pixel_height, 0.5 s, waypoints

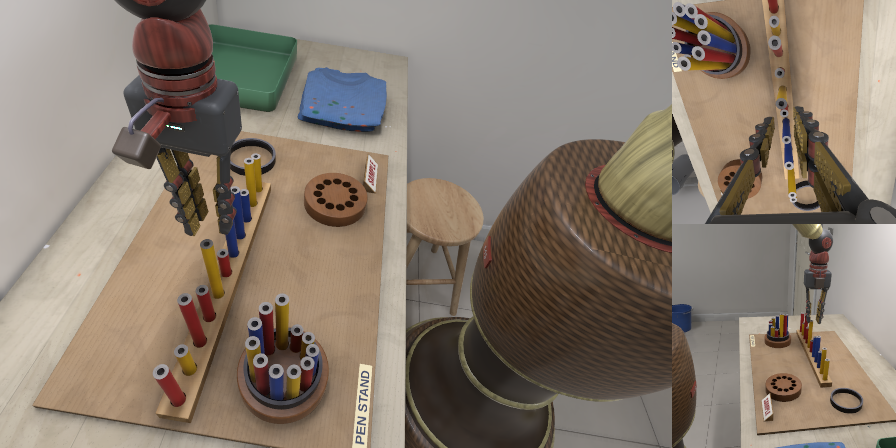R -120 378 328, 1 100 0, -98 1 19, 26. Camera 553, 8 75 65, 99 -10 0

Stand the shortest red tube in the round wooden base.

R216224143500500500500
